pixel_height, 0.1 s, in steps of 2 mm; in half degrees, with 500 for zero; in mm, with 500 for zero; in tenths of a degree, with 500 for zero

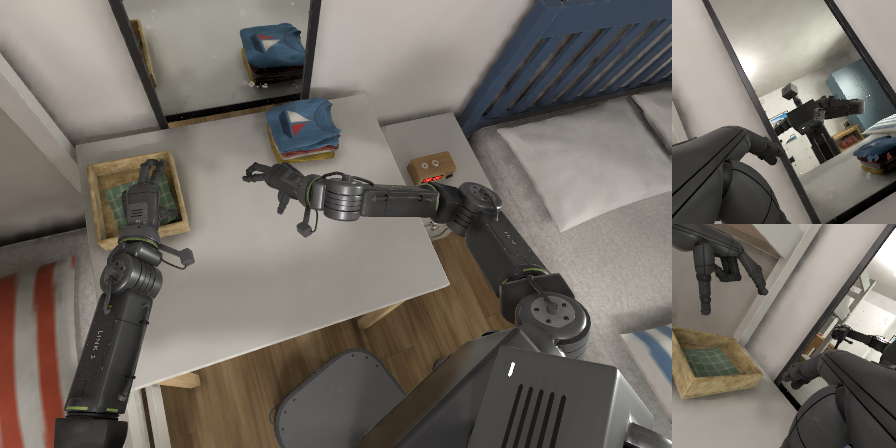R -36 770 394, -40 91 10, -72 -38 59, 81, tips 13 -10 103, 20 88 105, 6 89 105, -8 34 55, -18 33 49. L -220 727 367, 11 69 71, 24 68 -70, 81, tips 13 11 103, 20 -89 104, 6 -90 105, -9 -34 55, -18 -32 50. Base. Camera 1748, 14 91 39, 99 -15 0

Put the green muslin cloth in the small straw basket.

R262192489500500500500t500500500i500501500m500501500r500500500l500500500 L164188510500500500500t500500500i500500500m500500500r500500499l500500500 B494493500
